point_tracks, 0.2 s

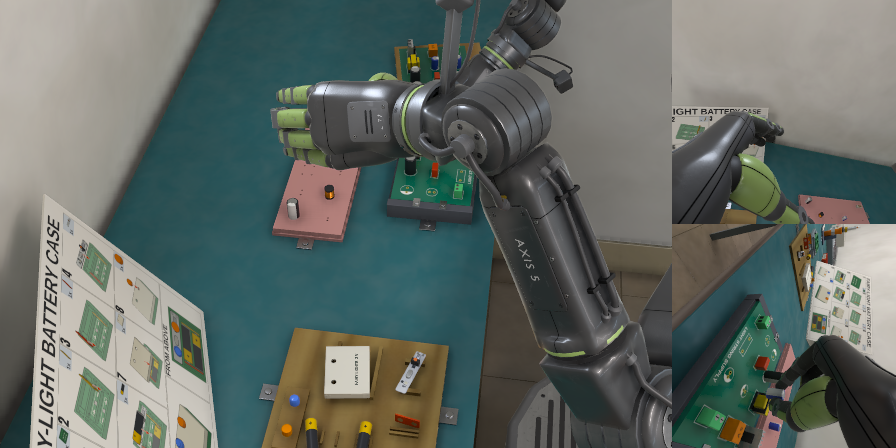R 153 -135 1463, -60 42 68, -27 69 -67, 2, tips 15 34 124, 16 58 126, 6 44 64, -10 41 57, -22 41 52. L 9 -122 909, -4 -20 98, 99 -10 2, 96, tips 15 12 123, 21 -106 124, 4 -106 125, -13 -107 122, -28 -104 102. Base. Camera 1022, -5 -70 -71
0: (490.2, 95.6, 1.381)
1: (435.8, 130.7, 1.470)
2: (432.9, 139.5, 1.456)
3: (0.015, 0.034, 0.124)
4: (0.016, 0.058, 0.126)
5: (0.006, 0.044, 0.064)
6: (-0.010, 0.041, 0.057)
7: (-0.022, 0.041, 0.052)
10: (351.5, 106.5, 0.792)
11: (405.1, 90.0, 0.910)
12: (284.5, 101.8, 0.908)
13: (0.015, 0.012, 0.123)
14: (0.021, -0.106, 0.124)
15: (0.004, -0.106, 0.125)
16: (-0.013, -0.107, 0.122)
17: (-0.028, -0.104, 0.102)
base: (0.000, 0.000, 0.000)

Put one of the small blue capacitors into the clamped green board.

0: (495.9, 97.2, 1.400)
1: (440.6, 134.9, 1.484)
2: (439.1, 143.2, 1.470)
3: (0.016, 0.044, 0.122)
4: (0.017, 0.049, 0.124)
7: (-0.021, 0.041, 0.052)
10: (350.6, 106.8, 0.792)
11: (404.4, 90.3, 0.910)
12: (283.9, 102.3, 0.909)
